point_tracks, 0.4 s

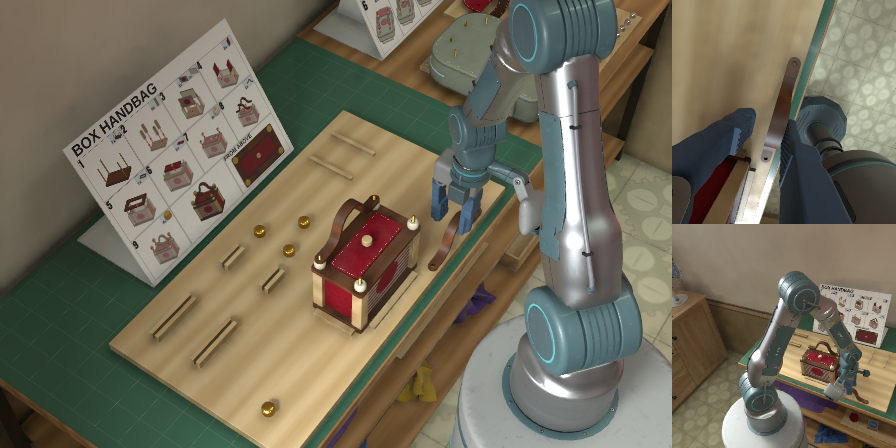R 227 0 1747, 0 64 77, 82 44 -37, 36. Camera 1404, 0 -65 -76
0: (468.2, 177.6, 1.655)
1: (447.7, 216.1, 1.757)
2: (474.9, 229.9, 1.736)

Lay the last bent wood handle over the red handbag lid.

0: (468.2, 177.5, 1.654)
1: (456.4, 220.3, 1.750)
2: (466.1, 225.3, 1.743)
